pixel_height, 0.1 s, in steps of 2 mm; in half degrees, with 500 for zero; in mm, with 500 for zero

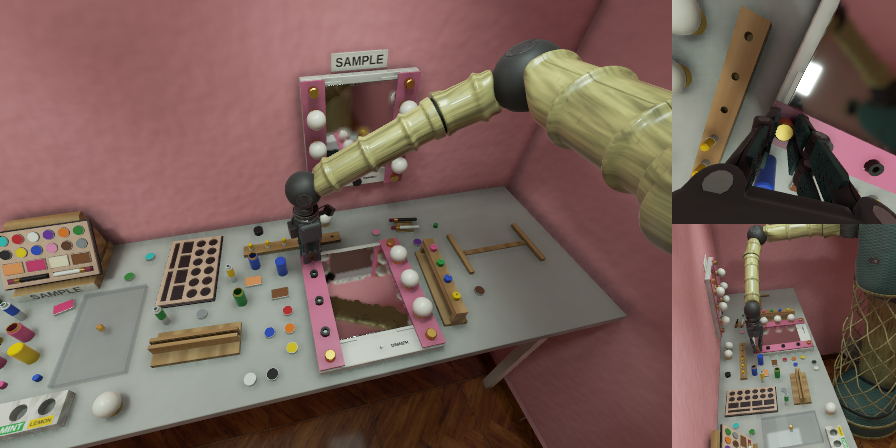R -76 686 555, 0 100 -1, 36 -1 -93, 21. Camera 1541, 0 72 70, 100 0 0

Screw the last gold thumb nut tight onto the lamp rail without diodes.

R309252428500501500479
